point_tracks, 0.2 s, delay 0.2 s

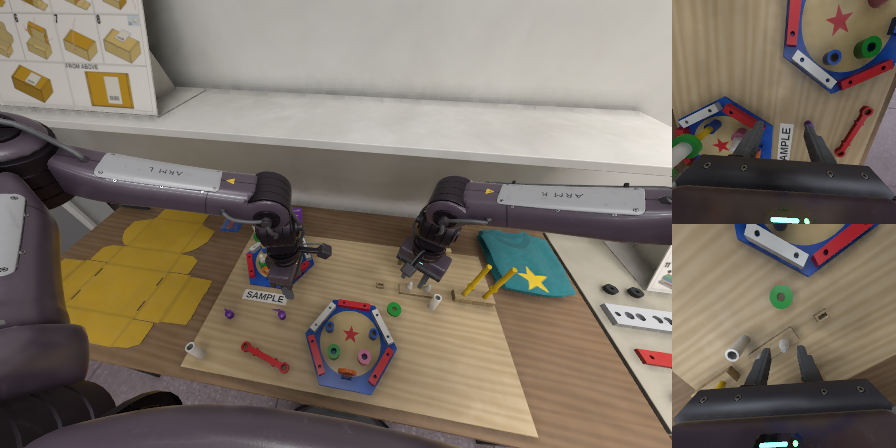R 209 148 608, 0 69 73, -78 -46 43, 37. L -109 151 575, 0 69 73, -16 72 -68, 58. Base. Camera 621, 0 -69 -73
0: (425.0, 251.4, 0.521)
1: (421.9, 283.6, 0.596)
2: (402.5, 271.8, 0.620)
10: (284.8, 254.6, 0.487)
11: (287.9, 296.1, 0.548)
12: (296.5, 268.9, 0.601)
base: (0.000, 0.000, 0.000)

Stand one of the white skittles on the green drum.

0: (420.9, 258.9, 0.545)
1: (412.4, 285.3, 0.628)
2: (405.9, 281.3, 0.636)
10: (284.7, 254.5, 0.487)
11: (287.8, 296.1, 0.548)
12: (296.5, 268.9, 0.601)
